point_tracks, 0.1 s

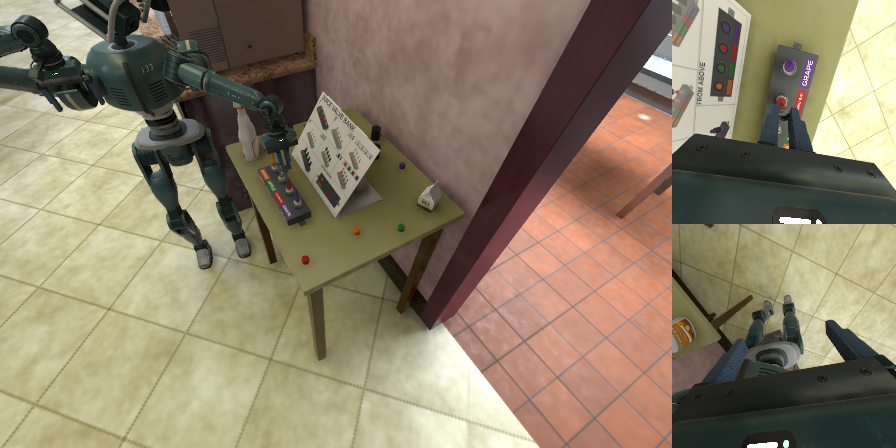R -809 -380 996, -1 61 79, -94 26 -21, 110. L -176 -201 1103, 12 78 62, -87 39 -31, 13. Base. Camera 907, 1 -62 -78
0: (52.5, 64.2, 0.901)
1: (101.7, 99.1, 1.009)
2: (55.8, 106.3, 0.982)
10: (276.7, 133.0, 1.028)
11: (280.4, 167.3, 1.097)
12: (289.2, 164.1, 1.108)
base: (0.000, 0.000, 0.000)

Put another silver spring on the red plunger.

0: (52.6, 64.2, 0.901)
1: (101.7, 99.1, 1.009)
2: (55.9, 106.3, 0.982)
10: (277.1, 134.4, 1.034)
11: (281.2, 168.2, 1.103)
12: (289.0, 165.4, 1.113)
